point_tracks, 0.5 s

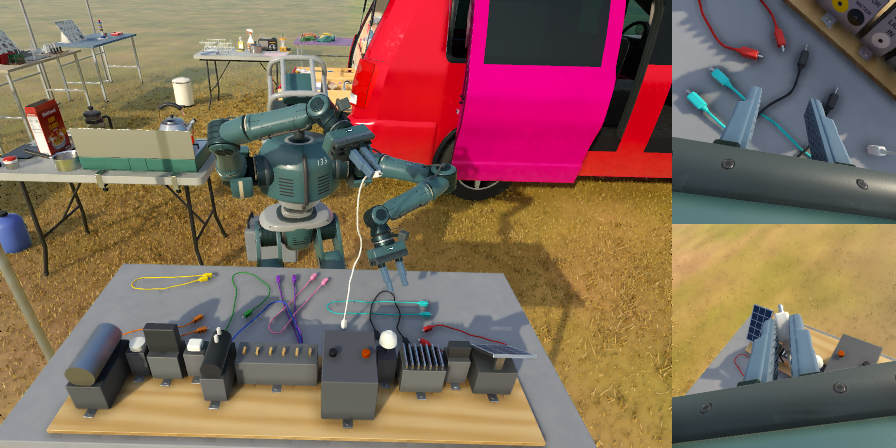R 81 -117 895, 55 74 -39, -79 31 -52, 12. L 179 178 1190, 29 95 -7, -88 23 -42, 42. Base. Camera 894, 2 -85 -52
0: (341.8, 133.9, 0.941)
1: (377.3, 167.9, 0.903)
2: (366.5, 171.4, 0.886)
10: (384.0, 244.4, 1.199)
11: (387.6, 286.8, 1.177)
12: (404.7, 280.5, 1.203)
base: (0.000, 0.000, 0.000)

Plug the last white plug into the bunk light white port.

0: (310.4, 151.4, 1.009)
1: (336.9, 189.4, 0.980)
2: (330.2, 191.5, 0.970)
10: (383.9, 244.3, 1.199)
11: (387.5, 286.7, 1.177)
12: (404.7, 280.4, 1.203)
